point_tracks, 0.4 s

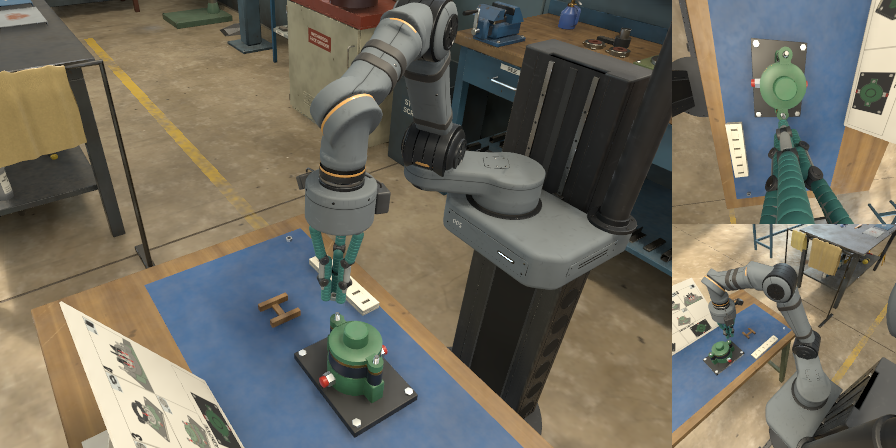R -3 107 835, -5 84 54, -19 52 -83, 11. Base. Camera 1580, 2 -81 -59
0: (337.5, 227.2, 0.771)
1: (335.3, 284.5, 0.848)
2: (331.4, 296.8, 0.822)
base: (0.000, 0.000, 0.000)

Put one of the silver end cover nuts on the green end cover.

0: (338.6, 243.6, 0.766)
1: (336.7, 299.3, 0.843)
2: (336.5, 308.2, 0.827)
